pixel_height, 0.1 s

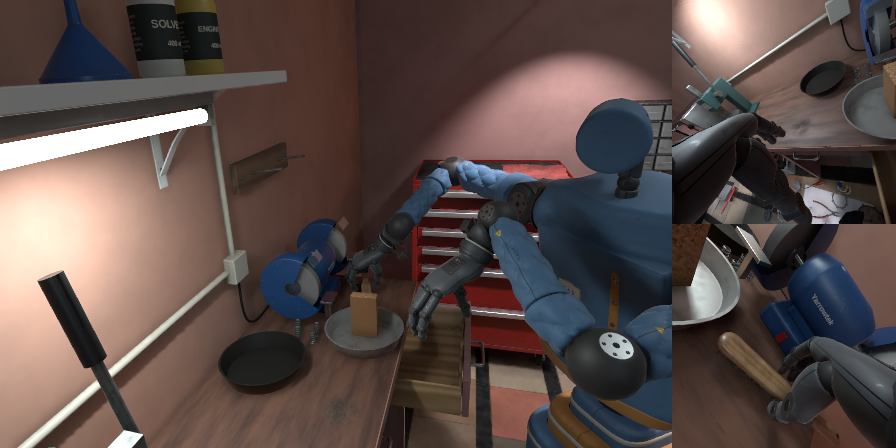R 55 625 1181, 1 98 19, -100 0 2, 41, tips 17 20 123, 26 77 125, 6 77 124, -13 40 66. L 180 474 742, 0 100 0, 95 0 32, 96, tips 17 13 122, 29 -106 123, 6 -107 125, -18 -107 121. Camera 790, -2 34 94, 100 5 0

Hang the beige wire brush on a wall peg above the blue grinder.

R365284165500500500506t500498500i500500500m500500500r500500501 L440317316500500500500
